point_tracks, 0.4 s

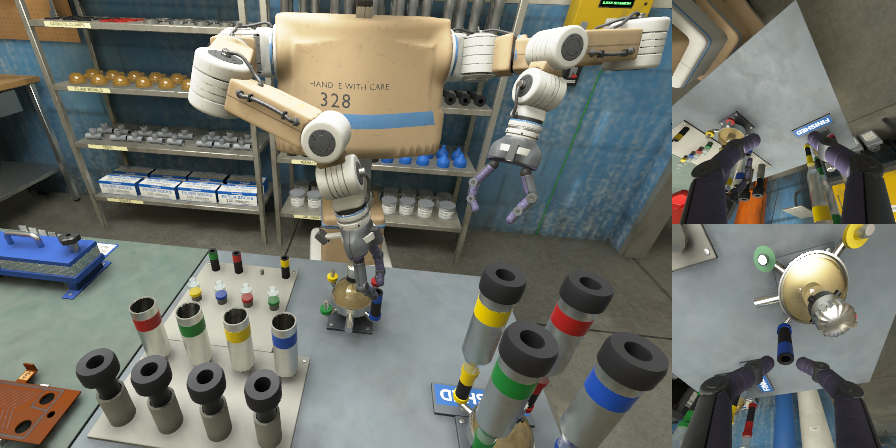R 78 123 698, 30 85 43, 38 -52 77, 24, tips 0 -19 145, 0 22 146. L 317 -26 721, -24 93 27, 79 34 -51, 54, tips 0 36 146, 0 -35 147. Base. Camera 1357, 3 -84 -54
0: (358.3, 234.3, 0.647)
1: (371.8, 293.6, 0.681)
2: (378.5, 278.7, 0.715)
3: (0.000, -0.019, 0.145)
4: (0.000, 0.022, 0.146)
10: (514.4, 151.3, 0.689)
11: (511.5, 216.4, 0.703)
12: (474.2, 204.4, 0.740)
13: (0.000, 0.036, 0.146)
14: (0.000, -0.035, 0.147)
base: (0.000, 0.000, 0.000)

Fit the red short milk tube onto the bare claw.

0: (327.3, 206.3, 0.650)
1: (342.9, 268.2, 0.681)
2: (350.4, 249.5, 0.728)
3: (0.000, -0.028, 0.145)
4: (0.000, 0.029, 0.146)
10: (514.3, 151.4, 0.690)
11: (511.5, 216.4, 0.703)
12: (474.1, 204.4, 0.740)
13: (0.000, 0.036, 0.145)
14: (0.000, -0.036, 0.147)
